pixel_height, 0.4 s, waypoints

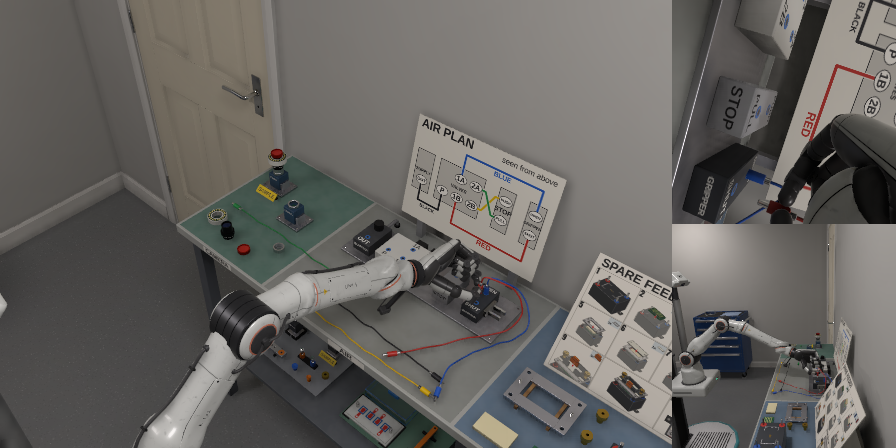R 341 1208 1122, 90 38 -22, 23 1 97, 0, tips 25 51 155, 26 78 157, 9 64 88, -15 61 79, -31 60 72. Base. Camera 1307, -1 66 75, 100 1 0

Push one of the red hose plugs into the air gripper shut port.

R481292078t500505498i501496497m500500500r501500500l501500500
